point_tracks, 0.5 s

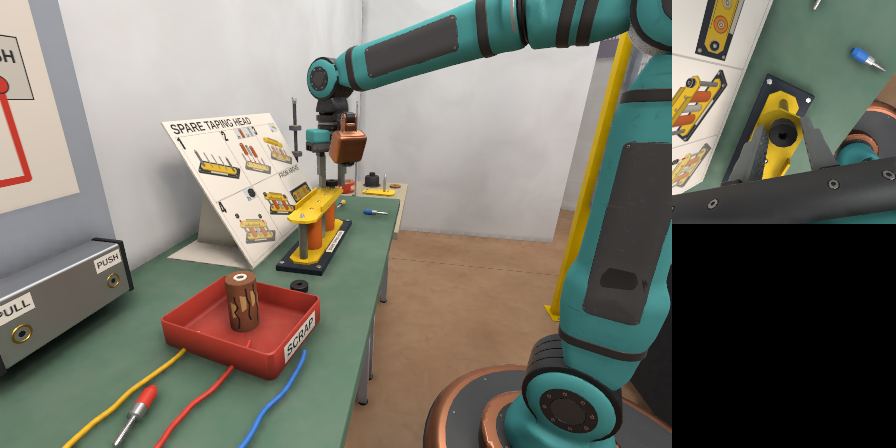R -10 -102 810, 0 94 34, 91 -15 40, 38. Camera 303, 0 -94 -35
0: (330.7, 128.2, 0.769)
1: (319.7, 181.4, 0.798)
2: (341.8, 179.1, 0.821)

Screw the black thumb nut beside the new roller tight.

0: (330.4, 128.3, 0.769)
1: (326.9, 180.8, 0.806)
2: (334.5, 179.9, 0.814)
